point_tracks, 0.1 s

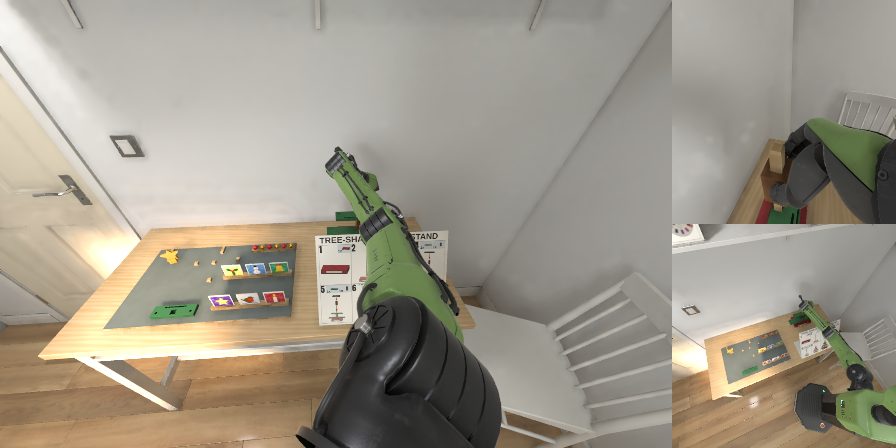R 108 -135 886, -2 32 95, 100 -2 3, 31, tips 15 23 124, 23 69 125, 7 69 125, -10 43 56. Base. Head -60 39. Camera 725, 0 -78 -63
0: (367.2, 172.8, 0.772)
1: (356.0, 188.9, 0.885)
2: (368.7, 188.8, 0.887)
3: (0.015, 0.023, 0.124)
4: (0.023, 0.069, 0.125)
5: (0.007, 0.069, 0.125)
6: (-0.010, 0.043, 0.056)
base: (0.000, 0.000, 0.000)
head: (-1.053, 0.677)

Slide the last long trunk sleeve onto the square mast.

0: (366.8, 178.1, 0.785)
1: (357.5, 193.3, 0.899)
2: (366.4, 193.2, 0.900)
3: (0.016, 0.043, 0.119)
4: (0.022, 0.059, 0.123)
5: (0.006, 0.058, 0.122)
head: (-1.051, 0.677)
